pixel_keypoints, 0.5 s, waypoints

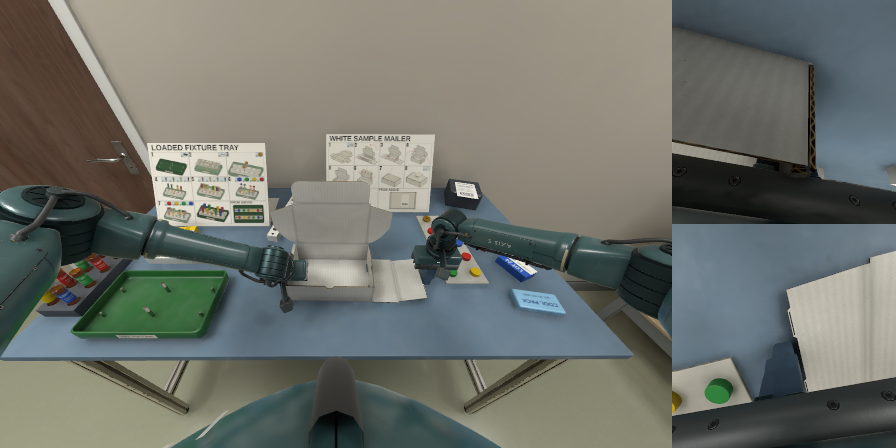R 264 162 654, 0 77 64, -100 -2 3, 0. L -127 149 657, 2 32 95, -100 0 2, 9. Base. Head 0 40. Camera 558, 0 -77 -64

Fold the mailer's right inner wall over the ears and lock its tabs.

R600535496586577497579577494 L446573514452578513459578514 B500500500
